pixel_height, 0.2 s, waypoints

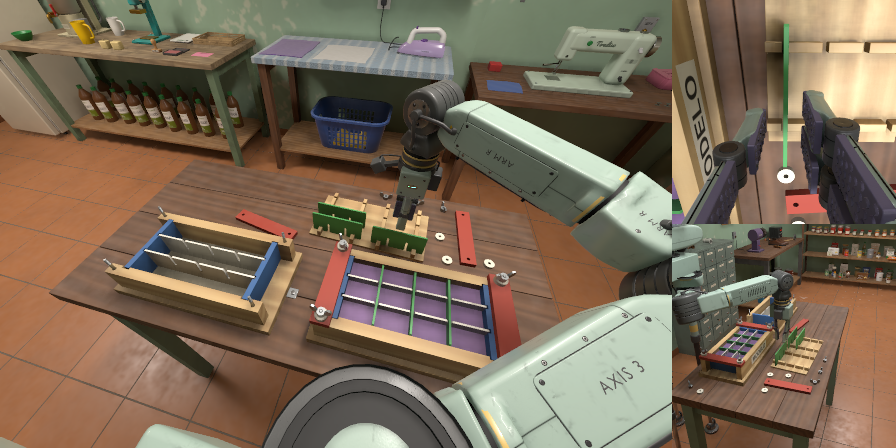R 149 428 413, -1 100 0, 31 0 95, 25. Base. Camera 547, 0 74 68, 100 0 0

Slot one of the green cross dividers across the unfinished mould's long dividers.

R402219110500500499500 B500500500
